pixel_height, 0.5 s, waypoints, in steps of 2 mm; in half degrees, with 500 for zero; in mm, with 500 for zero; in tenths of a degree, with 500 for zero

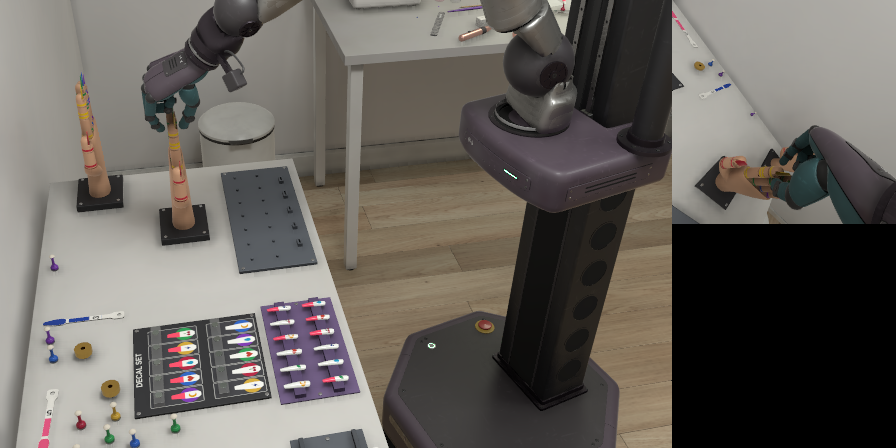R -259 635 1156, -10 94 33, -96 0 -29, 11, tips 15 29 124, 15 65 125, 7 43 74, -10 40 66, -21 39 59. Base. Camera 1629, 1 58 81, 100 -1 0

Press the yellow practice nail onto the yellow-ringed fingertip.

R169108510500500500499t500500500i500500500m500500499r500500500l500500500
